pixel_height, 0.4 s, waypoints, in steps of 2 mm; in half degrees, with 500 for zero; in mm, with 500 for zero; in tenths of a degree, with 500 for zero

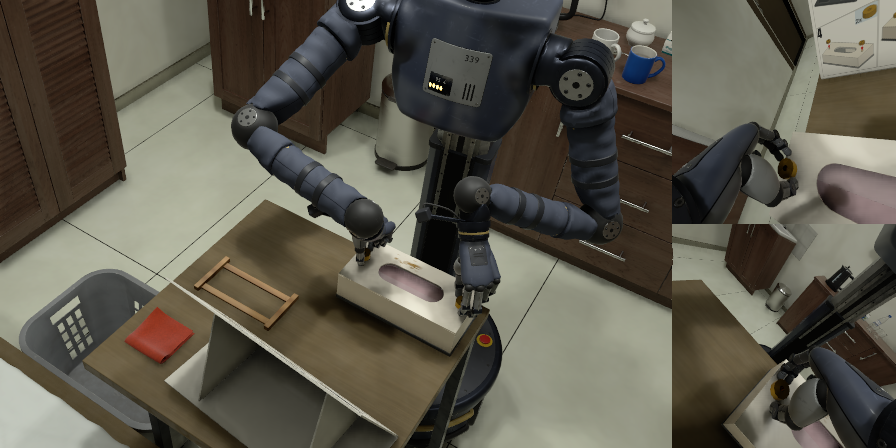R 120 1095 1072, 0 100 -1, 31 0 95, 32, tips 15 23 124, 23 70 125, 7 70 126, -10 40 66, -21 39 60. L 316 1095 945, -1 100 1, -17 -1 99, 31, tips 15 -23 124, 24 -70 125, 6 -70 125, -10 -40 66, -21 -39 60. Base. Camera 1974, 4 69 73, 100 -5 0

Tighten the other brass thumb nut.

R363252439500500500494t500505500i500496500m500494500r500499500l501500500 L462301439500500499494t500496500i500505500m500505500r500500500l500500500 B500500500
